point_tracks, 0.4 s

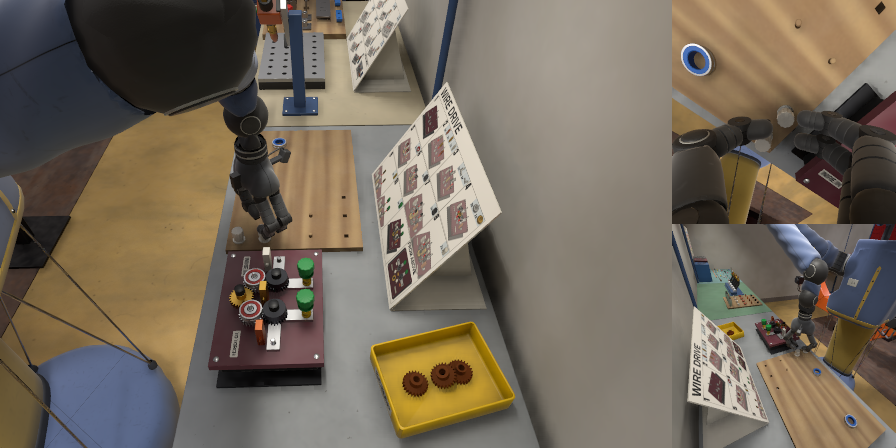R -159 -3 964, -1 71 71, 64 55 -54, 26, tips 0 -25 159, 15 24 160, -15 24 160. Base. Camera 730, 1 -71 -71
0: (254.6, 178.2, 0.879)
1: (255.3, 215.8, 0.977)
2: (267.1, 227.6, 0.951)
3: (0.000, -0.025, 0.159)
4: (0.015, 0.024, 0.160)
5: (-0.015, 0.024, 0.160)
base: (0.000, 0.000, 0.000)

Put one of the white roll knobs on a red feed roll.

0: (256.8, 187.4, 0.896)
1: (258.2, 224.2, 0.992)
2: (268.0, 234.2, 0.970)
3: (0.000, -0.019, 0.159)
4: (0.015, 0.020, 0.160)
5: (-0.015, 0.020, 0.160)
